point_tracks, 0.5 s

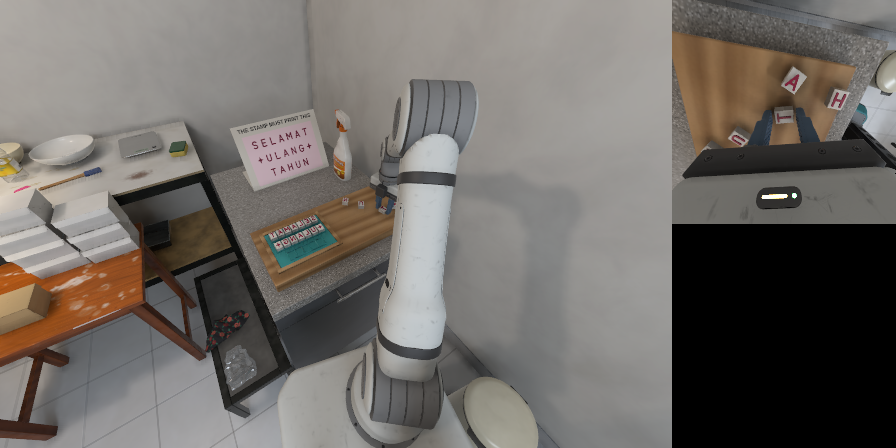R 168 -57 863, 0 69 72, 72 50 -48, 34. Base. Head -17 46. Camera 637, 0 -69 -72
0: (387.9, 178.9, 0.776)
1: (376.5, 203.3, 0.876)
2: (388.9, 210.4, 0.850)
base: (0.000, 0.000, 0.000)
head: (-0.299, 0.802)

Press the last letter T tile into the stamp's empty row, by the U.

0: (387.9, 178.3, 0.775)
1: (380.3, 205.0, 0.866)
2: (385.0, 207.6, 0.857)
